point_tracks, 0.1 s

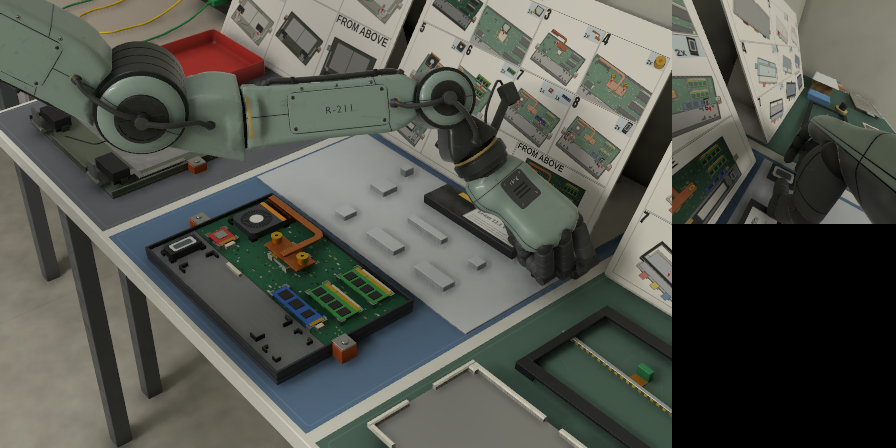R 268 51 1254, 24 68 70, 64 43 -64, 15, tips 22 33 129, 23 81 131, 7 52 89, -13 48 79. Base. Camera 790, -3 -81 -58
0: (540.3, 196.9, 1.170)
1: (538.7, 257.1, 1.265)
2: (560.2, 269.7, 1.243)
3: (0.022, 0.033, 0.129)
4: (0.023, 0.081, 0.131)
5: (0.007, 0.052, 0.089)
6: (-0.013, 0.048, 0.079)
base: (0.000, 0.000, 0.000)

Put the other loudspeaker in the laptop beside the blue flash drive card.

0: (539.8, 200.9, 1.173)
1: (538.3, 260.6, 1.268)
2: (559.8, 273.3, 1.246)
3: (0.023, 0.032, 0.129)
